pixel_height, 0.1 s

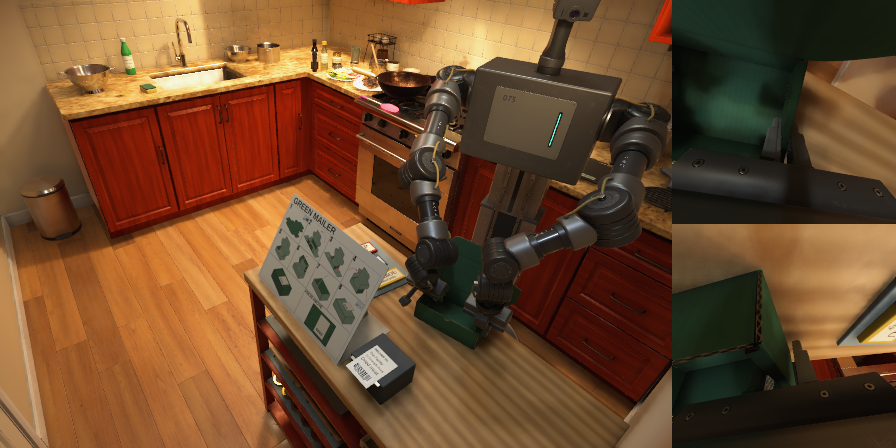R 315 900 894, 33 85 41, -77 0 63, 24. L 426 885 747, 14 98 17, 77 0 -63, 9. Base. Camera 924, 2 58 81, 100 -3 0

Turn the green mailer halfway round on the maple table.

R430290045502500498500 L481329039500500500491 B500500500
